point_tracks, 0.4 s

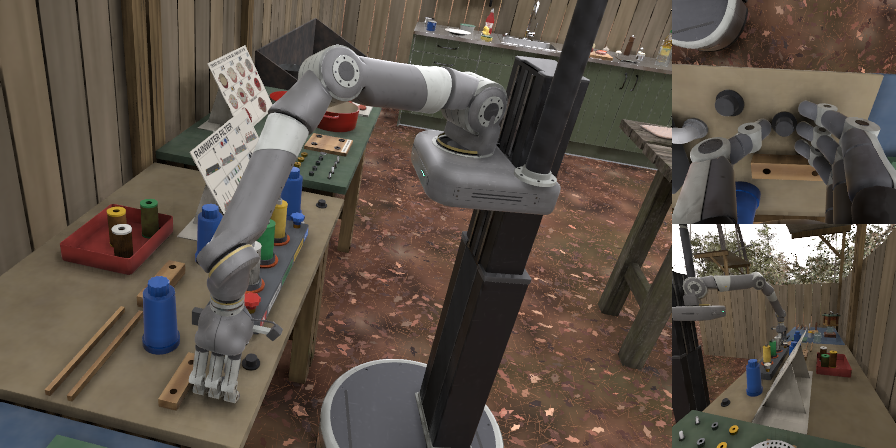R -216 298 1042, -12 87 49, -20 46 -87, 34, tips 0 -30 176, 30 27 178, 0 27 178, -30 28 178. Base. Camera 813, 12 -87 -48
0: (225.5, 329.1, 0.983)
1: (229.1, 367.0, 1.065)
2: (218.7, 386.6, 1.019)
3: (0.000, -0.030, 0.176)
4: (0.030, 0.027, 0.178)
5: (0.000, 0.027, 0.178)
6: (-0.030, 0.028, 0.178)
base: (0.000, 0.000, 0.000)

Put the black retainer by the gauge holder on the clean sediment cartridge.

0: (225.5, 328.0, 0.982)
1: (226.6, 370.7, 1.052)
2: (221.3, 380.6, 1.028)
3: (0.000, -0.021, 0.174)
4: (0.030, 0.020, 0.177)
5: (0.000, 0.020, 0.177)
6: (-0.030, 0.021, 0.177)
